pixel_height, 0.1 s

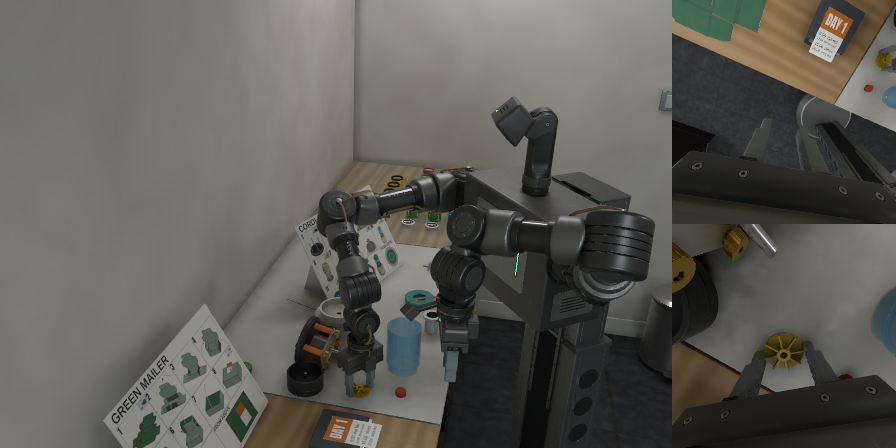R 61 1079 1359, 0 100 0, 82 0 57, 53. L 214 767 1022, 0 100 0, 9 0 100, 35. Base. Camera 1092, 0 42 91, 100 0 0

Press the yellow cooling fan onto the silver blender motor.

R358382026500499500495 L448367326 B500500500
